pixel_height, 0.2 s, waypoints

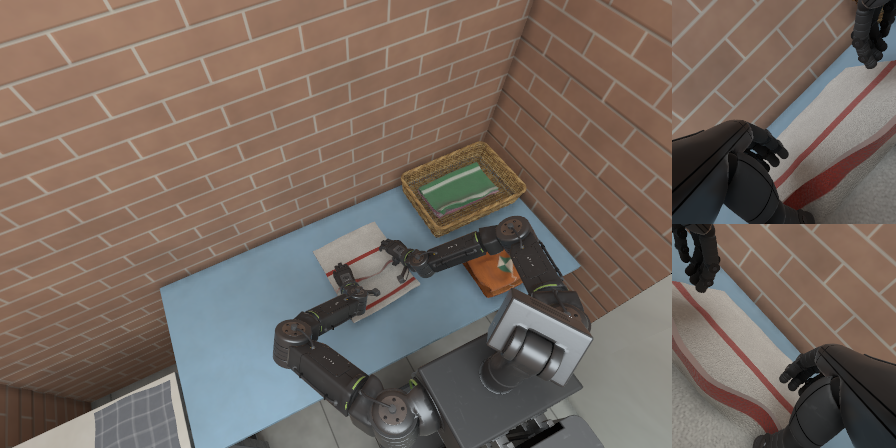R 99 1287 644, -19 96 23, -60 -29 74, 56, tips 13 5 104, 18 74 105, 3 73 105, -11 74 102, -23 76 91. L -55 1286 562, -9 96 28, 31 29 -90, 56, tips 12 -5 104, 18 -74 105, 3 -74 105, -10 -74 102, -23 -73 92. Base. Camera 1328, -6 85 52, 100 7 0

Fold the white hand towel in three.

R384251044498500498500t500500500i500500500m500500500r500500500l500500500 L343272045497500499501i500500500m500500500r500500500l499497499 B500500500
